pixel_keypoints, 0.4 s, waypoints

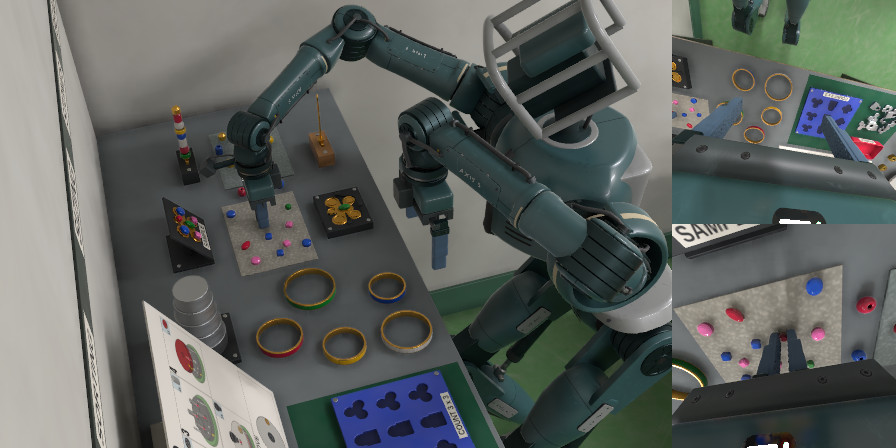R -141 -11 1822, 7 73 68, -27 -64 72, 11. L 136 17 1453, 6 74 67, 26 64 -72, 110. Base. Camera 1227, -6 -74 -67

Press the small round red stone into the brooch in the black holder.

R418413497427491499424481495 B500500500
